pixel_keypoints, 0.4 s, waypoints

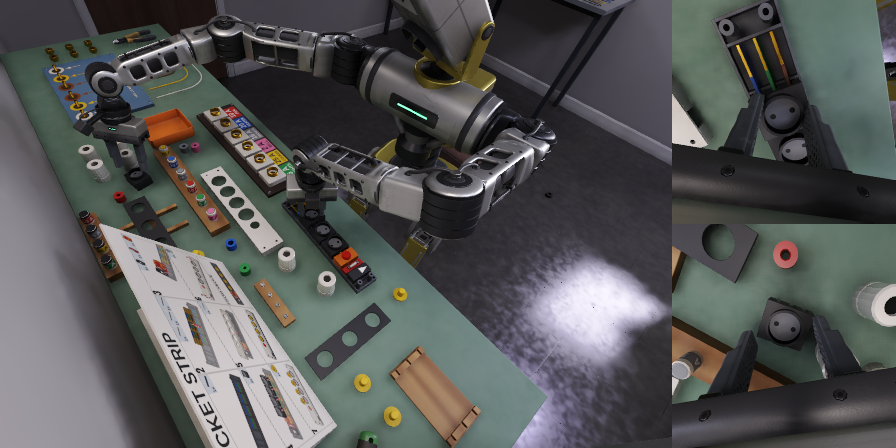R -524 -154 860, -12 76 65, -99 -15 0, 54. L -60 -34 836, -6 49 87, 99 -4 9, 38. Base. Camera 696, 9 -61 -79

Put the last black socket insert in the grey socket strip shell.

R282341500310411500282406500 L477440501485480504464480503 B500500501
